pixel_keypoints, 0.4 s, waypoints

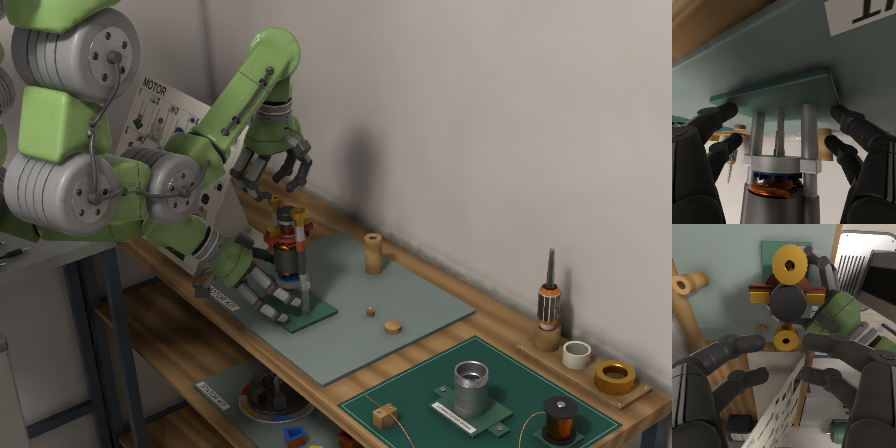R -108 -54 1652, -5 82 56, -76 33 -56, 32, tips 19 -24 131, 18 24 130, -18 24 131, -18 -23 130. L -87 119 1703, 78 51 37, -14 -43 89, 92, tips 19 54 146, 18 -54 146, -18 -54 147, -18 54 147. Base. Camera 927, -5 -89 -46

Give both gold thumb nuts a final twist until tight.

R436362504438449504424465499t500499500i500500500m500500500r500500500 L392560503445585505451637504t501500500i500499501m500499500r500500500 B500500500
